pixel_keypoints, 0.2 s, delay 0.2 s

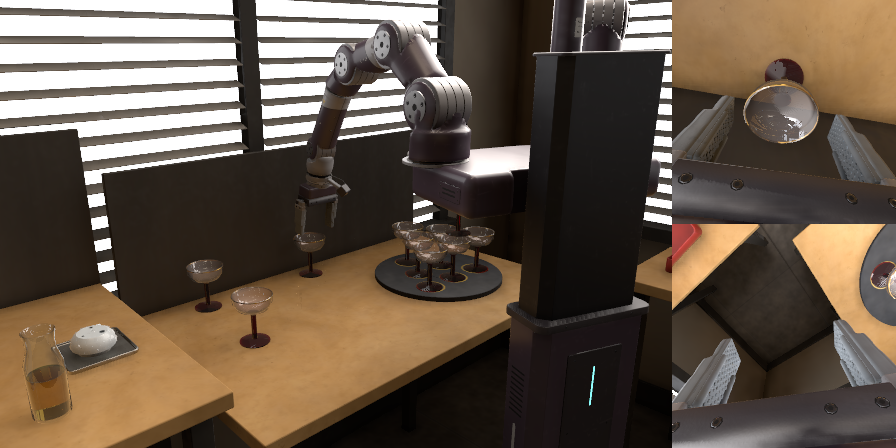R 667 -238 1535, 3 96 28, -97 10 -23, 94. L -58 4 1573, -9 91 40, -76 20 -62, 94. Base. Camera 597, -2 -96 -28

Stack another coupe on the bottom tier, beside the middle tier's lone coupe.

R748300500762366500725370500 L482448503463515502494503503 B500500500
